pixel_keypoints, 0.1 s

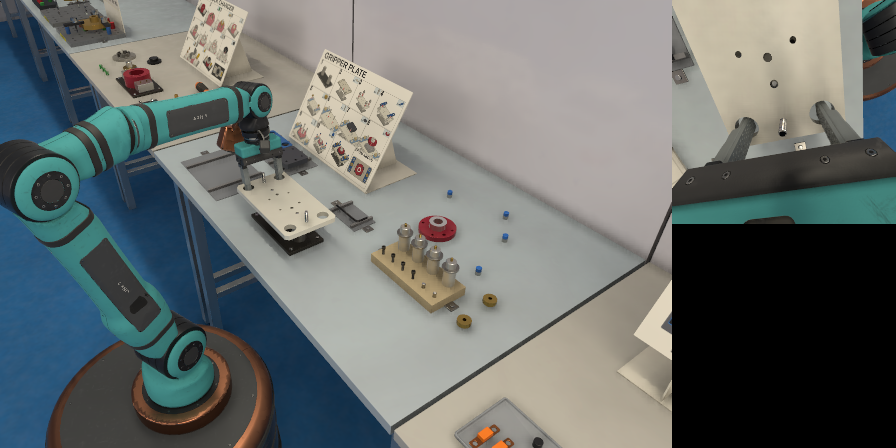R -188 -105 1433, 8 87 49, -83 33 -46, 80. Base. Camera 1700, -1 -80 -59

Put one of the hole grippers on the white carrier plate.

R424373488444426497411443497 B500500500
